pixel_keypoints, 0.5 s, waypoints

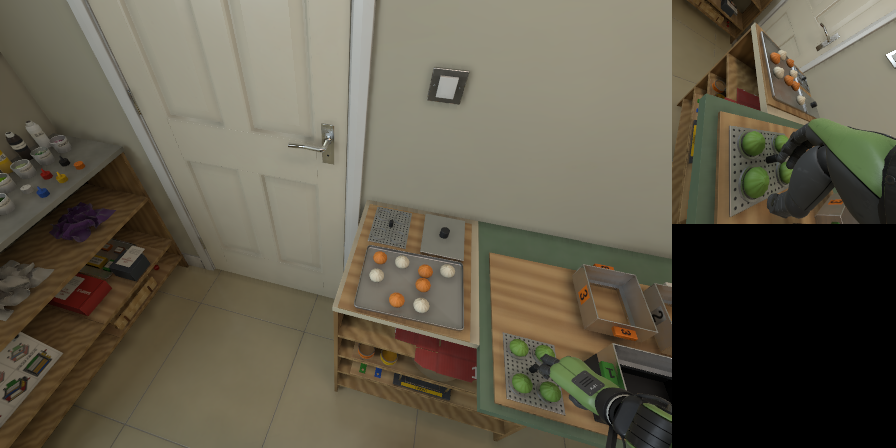R 481 343 696, 35 47 81, -49 -65 58, 42, tips 15 19 124, 24 76 125, 6 76 125, -10 40 66. Base. Camera 821, 0 -67 -74

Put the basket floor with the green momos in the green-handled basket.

R739732490740760490709716495t500500500i500500500m500500500r500500500 B500500500
